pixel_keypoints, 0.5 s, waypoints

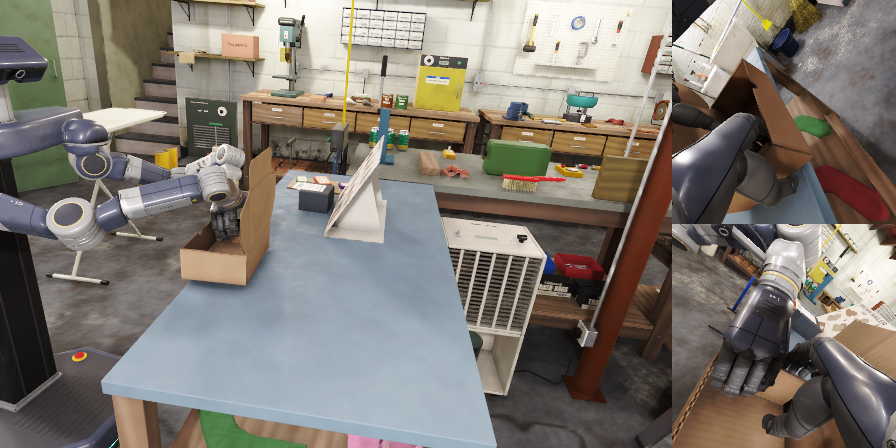R -266 -2 1235, 2 78 62, 26 -60 75, 64, tips 15 7 124, 21 86 125, 4 86 125, -13 87 121, -28 89 109. L -328 29 1291, 12 94 33, 12 -34 93, 27, tips 14 -27 124, 21 -70 126, 4 -68 125, -12 -67 121, -28 -69 109. Base. Camera 575, 7 -92 -38

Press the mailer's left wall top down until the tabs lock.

R401455509400520507411498501t500499500i500501500m500493502r500500500l500500500 L383457501394509504387519498t500500500i500499499m500500500r500501500l500500500 B500500500
